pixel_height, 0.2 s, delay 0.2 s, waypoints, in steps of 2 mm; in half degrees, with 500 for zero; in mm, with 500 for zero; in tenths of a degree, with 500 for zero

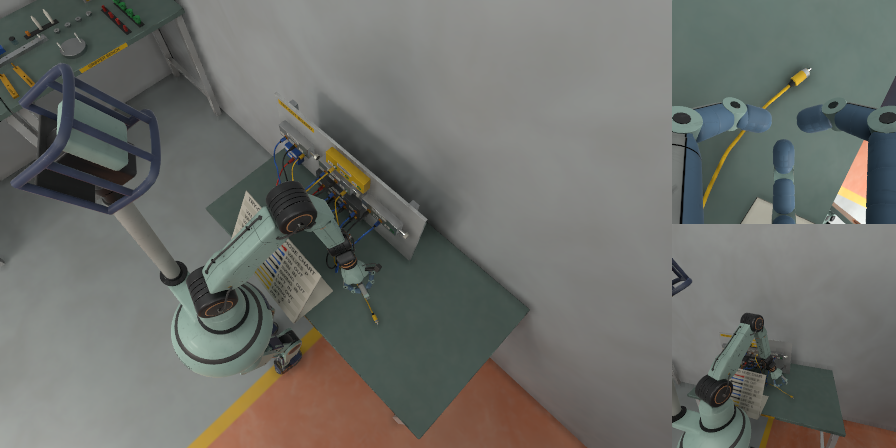R 75 1414 398, 38 83 -42, -65 -9 -76, 23, tips 0 -20 133, 17 10 132, -17 10 132. Base. Camera 2278, -2 90 43, 100 2 0

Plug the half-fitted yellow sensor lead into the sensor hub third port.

R371308404487502515499t500501500i500500500m500500500 B500501500
